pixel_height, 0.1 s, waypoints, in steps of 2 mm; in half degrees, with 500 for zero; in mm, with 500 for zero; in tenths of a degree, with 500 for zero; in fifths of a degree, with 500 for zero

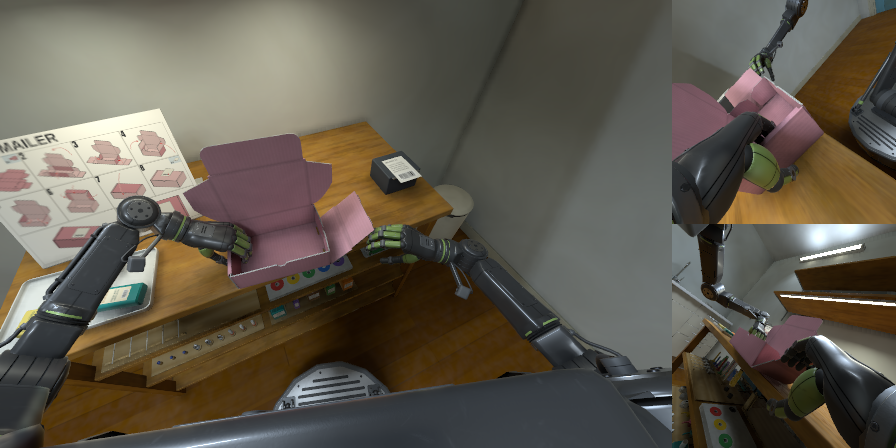R 110 527 320, -83 55 13, -54 -84 8, 61, tips 15 9 124, 21 85 125, 4 85 125, -12 86 122, -28 88 109. L -258 534 304, 16 99 2, -98 16 -7, 32, tips 16 -23 124, 18 -70 125, 4 -70 124, -12 -70 121, -28 -71 109. Base. Head -7 52. Camera 1361, 0 78 62, 100 0 0

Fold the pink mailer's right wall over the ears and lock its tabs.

R377252417500499499501t500500500i500500500m500500500r500500500l500500500 L228249438500499500502t500501500i502499501m501498501r500498500l501498500 B500500501 E500502
